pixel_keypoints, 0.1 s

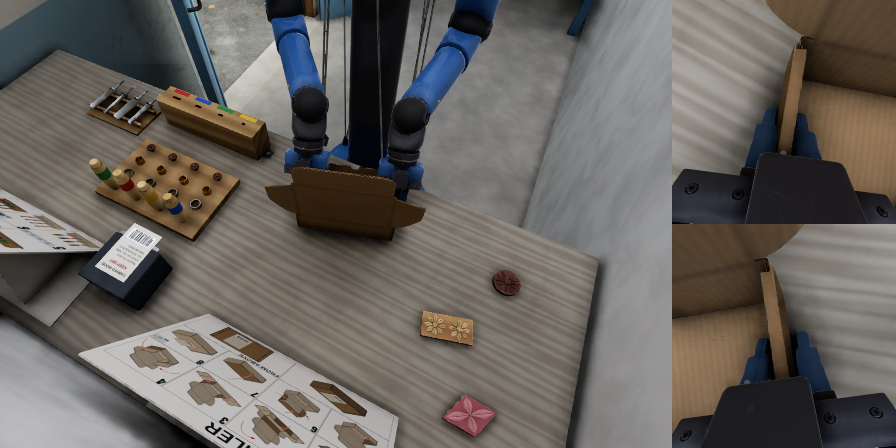R -72 -53 904, -8 90 44, -99 -13 10, 26. L 131 -23 881, -10 90 43, -98 -15 9, 18. Base. Camera 770, -1 -51 -86

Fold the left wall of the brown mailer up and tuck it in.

R472398511478472508460469508 L564412508546485507565488506
